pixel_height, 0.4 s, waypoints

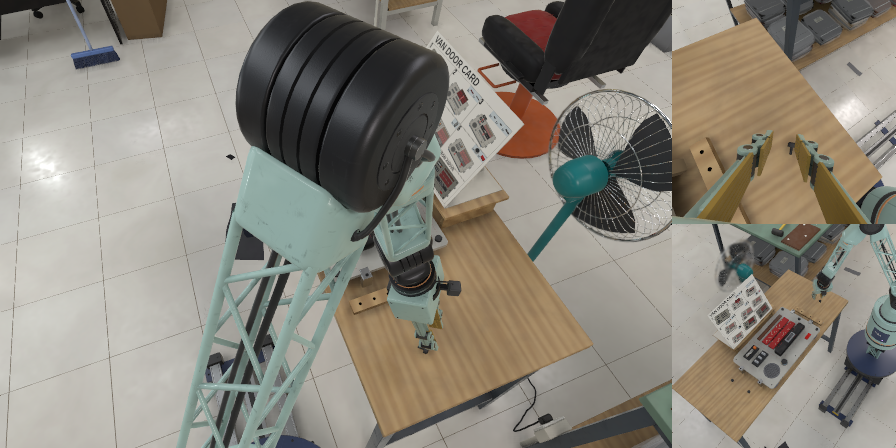R 230 960 352, 32 94 -12, -34 0 -94, 44. Base. Camera 1036, 0 82 57, 100 0 0

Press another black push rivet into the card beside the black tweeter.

R432332078505484519496
